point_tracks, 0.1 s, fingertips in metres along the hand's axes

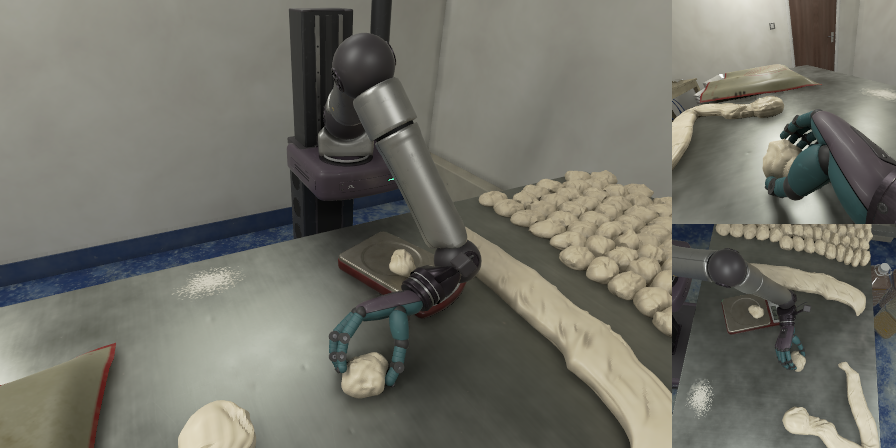R 45 213 593, -25 91 -33, -96 -28 -4, 59, tips 15 11 125, 21 84 125, 4 85 125, -13 82 122, -28 83 109. Camera 1286, 1 -87 -50
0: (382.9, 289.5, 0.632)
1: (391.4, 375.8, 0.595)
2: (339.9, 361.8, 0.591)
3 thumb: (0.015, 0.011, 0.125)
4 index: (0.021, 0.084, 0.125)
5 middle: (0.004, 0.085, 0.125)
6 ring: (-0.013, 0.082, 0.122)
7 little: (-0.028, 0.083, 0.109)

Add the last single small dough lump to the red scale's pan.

0: (382.8, 289.6, 0.632)
1: (384.2, 373.9, 0.594)
2: (346.9, 363.7, 0.592)
3 thumb: (0.015, 0.016, 0.125)
4 index: (0.021, 0.079, 0.125)
5 middle: (0.004, 0.081, 0.125)
6 ring: (-0.013, 0.076, 0.122)
7 little: (-0.027, 0.078, 0.109)
